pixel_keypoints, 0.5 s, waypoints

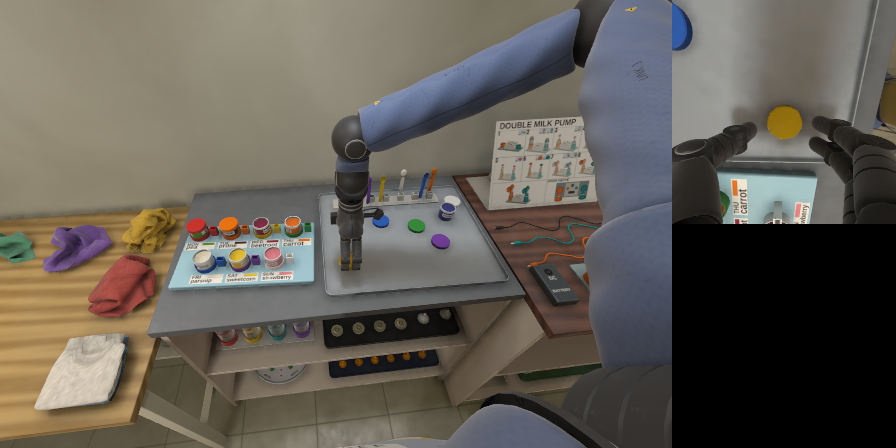R 36 80 840, 0 70 72, 6 72 -69, 70, tips 0 -47 177, 15 46 178, -15 46 178. Base. Head -15 46. Camera 718, 0 -69 -72

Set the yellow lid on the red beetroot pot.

R513499505510526501513558509t500500500i500500500m500500500 B500500500
